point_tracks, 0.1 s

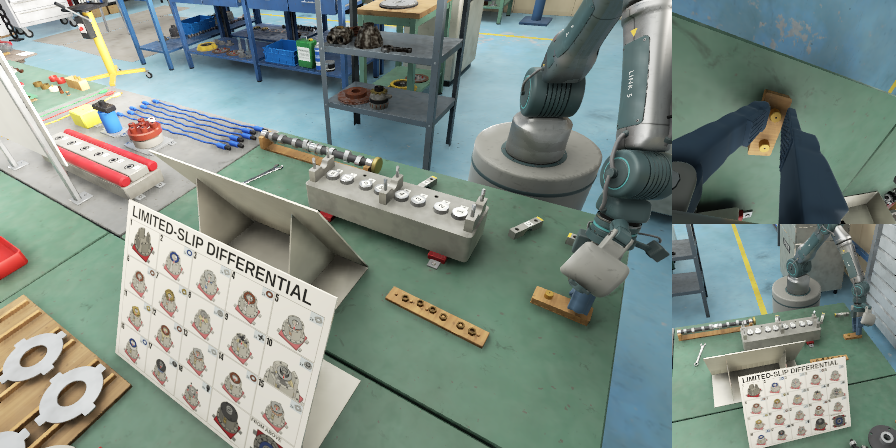R 442 146 709, -9 89 44, -54 33 -77, 19. Base. Camera 633, -7 -76 -64
0: (604.8, 246.4, 0.655)
1: (579.3, 298.3, 0.724)
2: (578.0, 308.9, 0.694)
base: (0.000, 0.000, 0.000)

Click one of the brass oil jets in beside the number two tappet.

0: (603.1, 249.1, 0.661)
1: (577.9, 300.5, 0.730)
2: (576.6, 311.0, 0.699)
